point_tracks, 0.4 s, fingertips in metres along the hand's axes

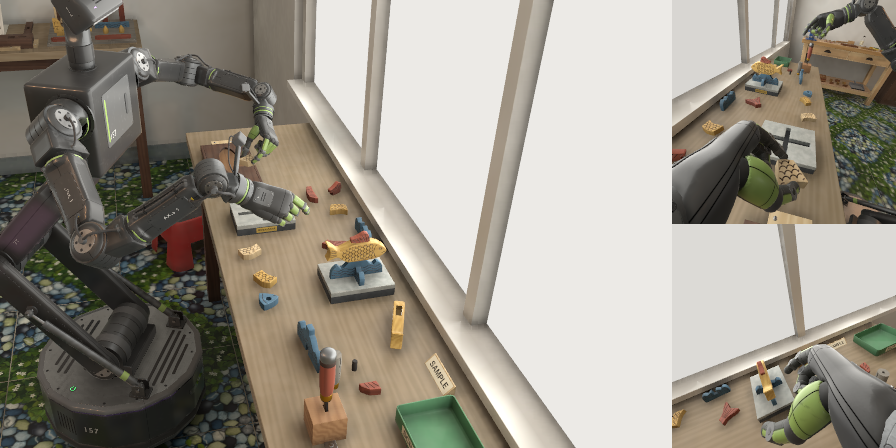R -109 -40 1594, 25 23 94, 92 24 -30, 49, tips 15 3 124, 15 90 125, 6 44 74, -10 40 66, -21 39 60. L -260 -201 2099, -52 85 -5, -70 -39 60, 19, tips 14 -23 124, 15 -69 125, 7 -45 63, -10 -43 56, -22 -42 51. Base. Camera 1105, 4 -84 -54
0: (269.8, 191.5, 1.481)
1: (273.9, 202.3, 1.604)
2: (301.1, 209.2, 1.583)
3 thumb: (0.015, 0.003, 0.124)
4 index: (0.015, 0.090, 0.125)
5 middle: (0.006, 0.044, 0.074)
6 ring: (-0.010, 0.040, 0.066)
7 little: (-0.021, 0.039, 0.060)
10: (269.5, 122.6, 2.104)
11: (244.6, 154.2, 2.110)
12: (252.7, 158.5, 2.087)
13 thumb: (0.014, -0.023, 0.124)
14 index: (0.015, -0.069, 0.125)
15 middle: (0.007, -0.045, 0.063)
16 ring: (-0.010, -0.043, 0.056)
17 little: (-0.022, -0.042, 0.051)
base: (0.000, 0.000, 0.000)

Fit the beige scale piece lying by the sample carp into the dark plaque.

0: (270.2, 191.5, 1.481)
1: (274.4, 202.2, 1.605)
2: (301.4, 209.0, 1.584)
4 index: (0.016, 0.090, 0.125)
5 middle: (0.006, 0.043, 0.074)
6 ring: (-0.010, 0.039, 0.066)
7 little: (-0.022, 0.039, 0.060)
10: (269.7, 122.7, 2.105)
11: (246.4, 155.0, 2.107)
12: (251.4, 157.7, 2.092)
13 thumb: (0.016, -0.036, 0.122)
14 index: (0.017, -0.056, 0.122)
16 ring: (-0.010, -0.043, 0.055)
17 little: (-0.021, -0.042, 0.051)
base: (-0.016, 0.095, -0.051)
